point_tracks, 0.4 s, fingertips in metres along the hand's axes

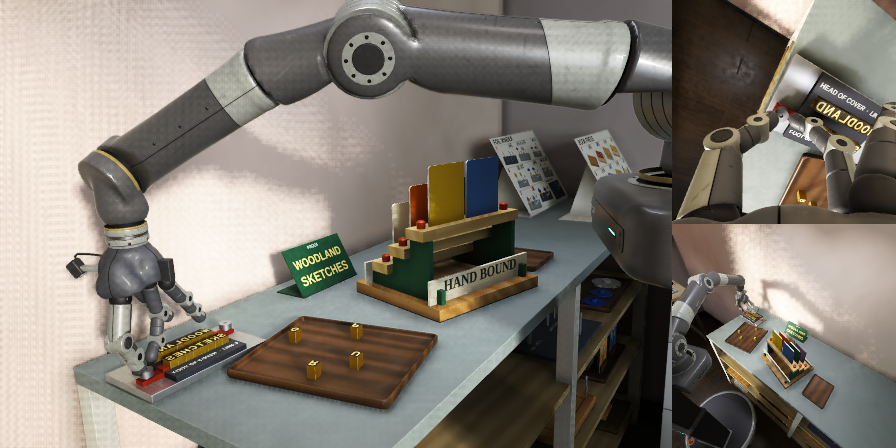R -290 197 865, 5 97 23, 23 -24 94, 13, tips 0 -19 176, 30 123 158, 0 17 178, -30 125 157. Base. Camera 1297, -5 -98 -21
0: (132.7, 278.1, 0.837)
1: (137.5, 358.2, 0.849)
2: (149.4, 348.3, 0.880)
3 thumb: (0.000, -0.019, 0.176)
4 index: (0.030, 0.123, 0.158)
5 middle: (0.000, 0.017, 0.178)
6 ring: (-0.030, 0.125, 0.157)
base: (0.000, 0.000, 0.000)

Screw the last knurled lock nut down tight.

0: (133.3, 278.1, 0.837)
1: (146.0, 357.2, 0.851)
2: (139.0, 349.6, 0.878)
4 index: (0.030, 0.125, 0.157)
